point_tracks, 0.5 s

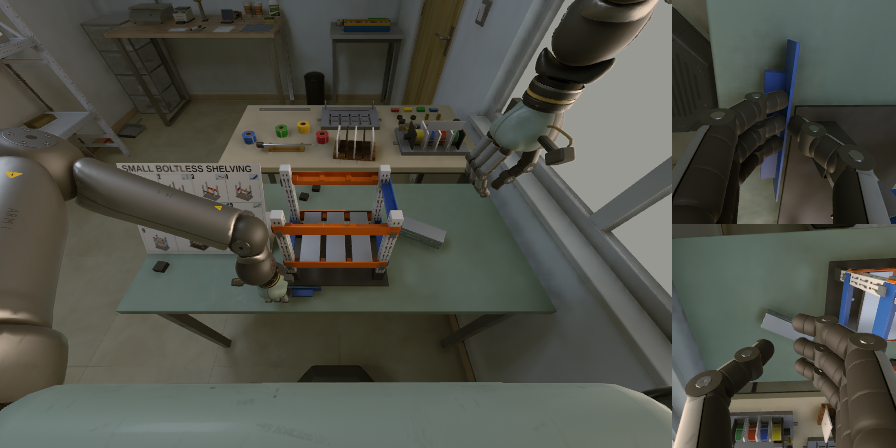R 299 -82 443, 0 62 78, -100 2 -2, 17, tips 0 -18 145, 23 16 146, 0 16 147, -23 16 147. L -160 187 671, 0 44 90, -2 -90 44, 0, tips 0 12 145, 23 -6 147, 0 -6 147, -23 -7 146. Base. Head 0 52. Camera 1419, 0 -62 -79
0: (530.3, 120.6, 0.349)
1: (498.2, 180.6, 0.443)
2: (479.6, 181.0, 0.442)
3: (0.000, -0.018, 0.145)
4: (0.023, 0.016, 0.146)
5: (0.000, 0.016, 0.147)
6: (-0.023, 0.016, 0.147)
10: (269.9, 277.6, 0.563)
11: (280.8, 283.3, 0.676)
12: (280.3, 290.2, 0.667)
13: (0.000, 0.012, 0.145)
14: (0.023, -0.006, 0.147)
15: (0.000, -0.006, 0.147)
16: (-0.023, -0.007, 0.146)
base: (0.000, 0.000, 0.000)
head: (-0.001, 0.901)

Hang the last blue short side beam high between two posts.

0: (530.4, 120.6, 0.349)
1: (498.3, 180.6, 0.443)
2: (479.6, 181.0, 0.443)
3: (0.000, -0.019, 0.145)
4: (0.023, 0.017, 0.146)
10: (267.1, 272.1, 0.541)
11: (278.8, 278.9, 0.653)
12: (278.2, 286.1, 0.644)
13: (0.000, -0.023, 0.122)
14: (0.023, 0.013, 0.137)
15: (0.000, 0.015, 0.135)
16: (-0.023, 0.011, 0.137)
